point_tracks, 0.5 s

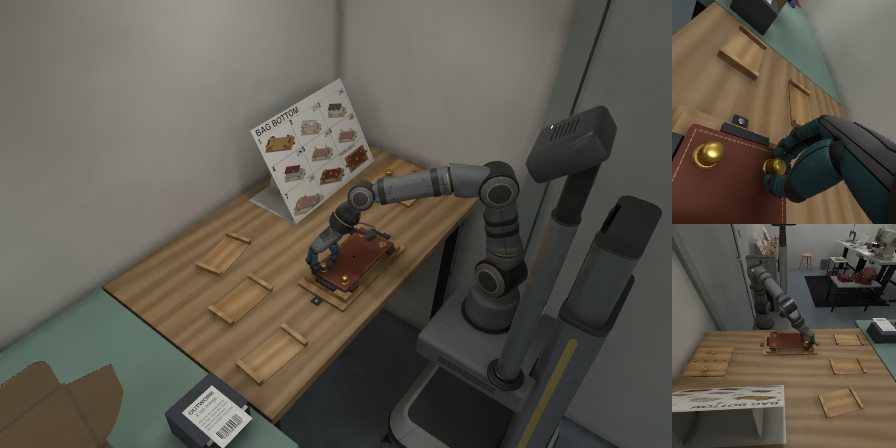R -31 106 1341, 0 75 67, -93 25 -28, 20, tips 13 23 104, 20 55 105, 5 56 105. Base. Camera 1006, 1 -76 -65
0: (322.3, 229.8, 1.261)
1: (330.2, 262.2, 1.346)
2: (315.6, 266.5, 1.335)
3: (0.013, 0.023, 0.104)
4: (0.020, 0.055, 0.105)
5: (0.005, 0.056, 0.105)
base: (0.000, 0.000, 0.000)

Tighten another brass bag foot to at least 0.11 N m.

0: (322.0, 228.6, 1.261)
1: (322.7, 258.3, 1.354)
2: (321.8, 269.4, 1.324)
